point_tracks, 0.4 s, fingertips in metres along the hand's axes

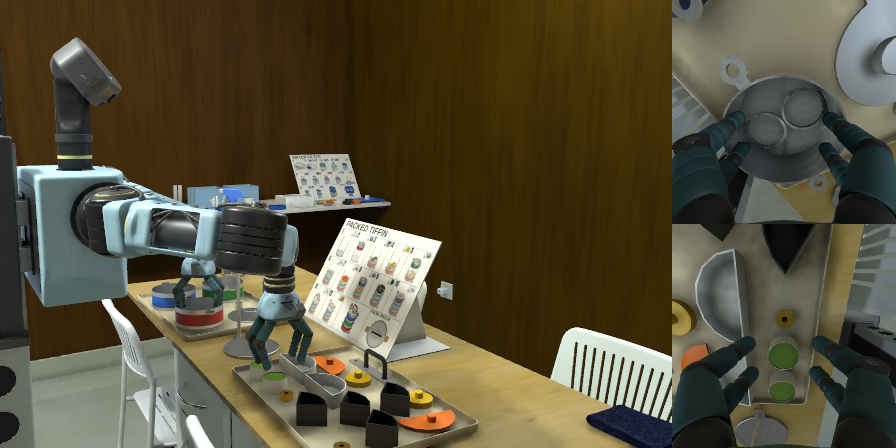R -109 257 1196, -1 99 16, -85 8 -52, 56, tips 19 -36 131, 19 36 131, -19 36 131, -19 -36 131. L -360 213 1621, -1 99 16, 100 1 -1, 77, tips 18 47 132, 19 -47 131, -19 -46 131, -19 47 131. Base. Camera 524, 1 -99 -16
0: (278.6, 295.6, 1.177)
1: (296.4, 351.9, 1.215)
2: (261.2, 359.3, 1.176)
3 thumb: (0.019, -0.036, 0.131)
4 index: (0.019, 0.036, 0.131)
5 middle: (-0.019, 0.036, 0.131)
6 ring: (-0.019, -0.036, 0.131)
10: (197.2, 259.2, 1.602)
11: (216.8, 304.0, 1.621)
12: (179.9, 303.5, 1.622)
13 thumb: (0.018, 0.047, 0.132)
14 index: (0.019, -0.047, 0.131)
15 middle: (-0.019, -0.046, 0.131)
16 ring: (-0.019, 0.047, 0.131)
base: (0.000, 0.000, 0.000)

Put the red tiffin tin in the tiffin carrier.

0: (278.4, 295.6, 1.176)
1: (296.3, 351.8, 1.215)
2: (260.9, 359.3, 1.175)
4 index: (0.019, 0.037, 0.131)
5 middle: (-0.019, 0.037, 0.131)
6 ring: (-0.019, -0.037, 0.131)
10: (197.3, 226.6, 1.586)
11: (221.8, 272.3, 1.605)
12: (175.2, 271.7, 1.606)
13 thumb: (0.019, 0.059, 0.129)
14 index: (0.019, -0.060, 0.128)
15 middle: (-0.019, -0.062, 0.128)
16 ring: (-0.019, 0.057, 0.129)
